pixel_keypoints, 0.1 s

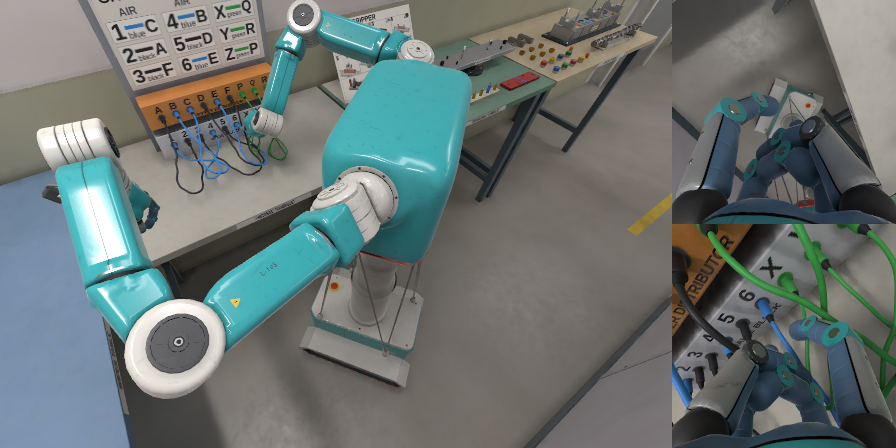R -290 -338 1108, -45 -23 86, 28 88 38, 0, tips 0 18 95, 15 0 123, 0 -16 67, -15 0 123. L -367 9 603, -17 50 85, -75 -63 22, 0, tips 0 -18 95, 15 0 123, 0 16 67, -15 0 123. Base. Camera 1597, 1 -62 -78

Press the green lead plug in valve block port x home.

R424350503414347503416356503t500505489i500500500m500500509r499500500 L277450500t500494490i500500500m500501509r500500500 B500500500
